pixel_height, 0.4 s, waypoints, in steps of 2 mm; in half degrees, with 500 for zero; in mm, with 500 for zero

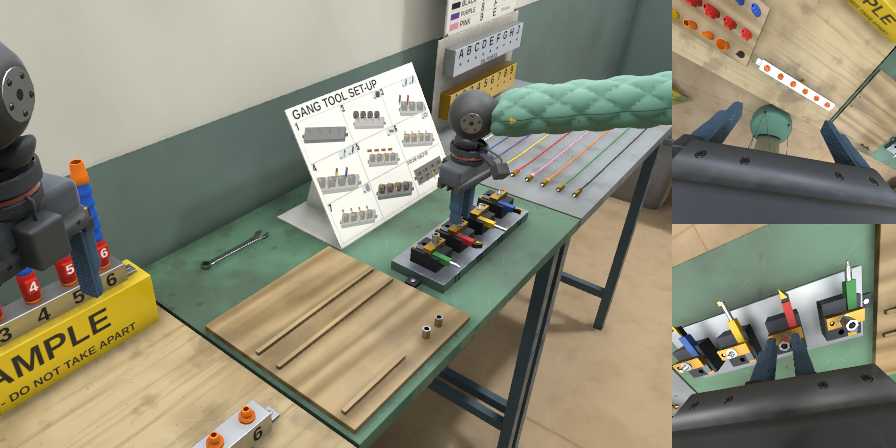R 246 610 1005, 0 100 0, -72 0 -70, 21. L -257 351 396, 0 100 0, 39 0 92, 110. Camera 1559, 0 53 85, 100 0 0

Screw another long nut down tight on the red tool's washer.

R459214474500498500479 L040321604500500500500
